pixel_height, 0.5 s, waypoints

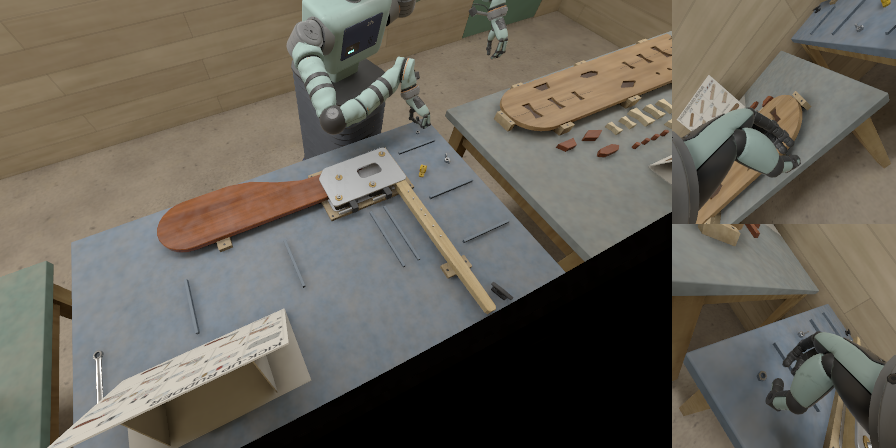R 281 806 909, 0 100 1, 65 0 -76, 11, tips 14 22 90, 15 56 92, 5 36 63. L 573 695 1166, 0 100 -1, -46 1 89, 12, tips 13 -27 104, 18 -52 105, 3 -52 105. Base. Camera 845, -2 85 52, 100 3 0

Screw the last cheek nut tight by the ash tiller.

R417130012499446500501t500500500i499500500m500500500 L491053150500500500501t500500500i500500500m500500500 B500500500
